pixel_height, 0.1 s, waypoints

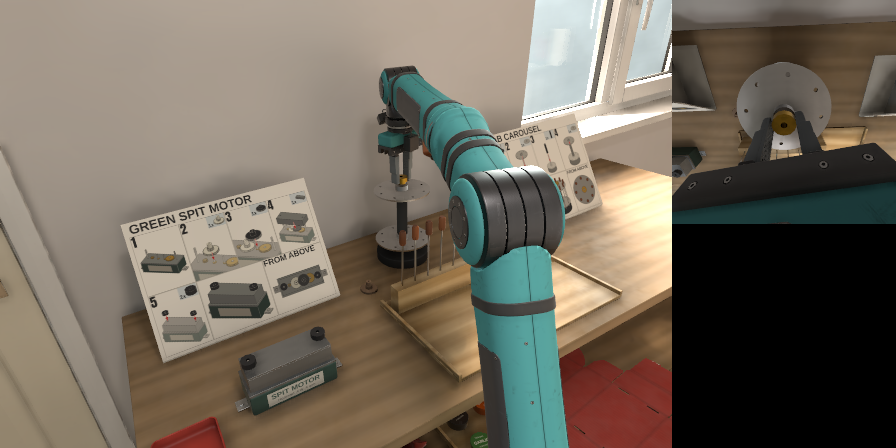R 132 417 1044, 0 100 0, 78 0 62, 31. Base. Camera 651, -4 46 89, 100 8 0

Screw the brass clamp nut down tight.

R400176233500532500469 B500501500
